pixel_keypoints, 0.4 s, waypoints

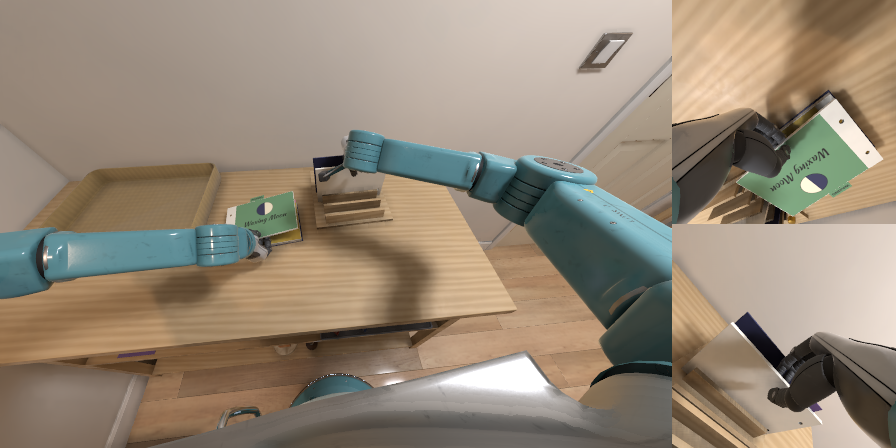R 46 -160 631, 13 34 93, -14 -92 35, 21, tips 15 29 124, 21 65 125, 4 65 126. L -211 18 605, -12 -54 83, -28 -79 -55, 0, tips 19 -57 115, 21 -68 127, 4 -71 125. Base. Head -11 52. Camera 548, 0 -62 -79

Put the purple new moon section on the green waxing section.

R512370500516419504514408496t501507500i500490500m500490500 L408541497421503518424517516t502487491i499511497m500499499 B500500500
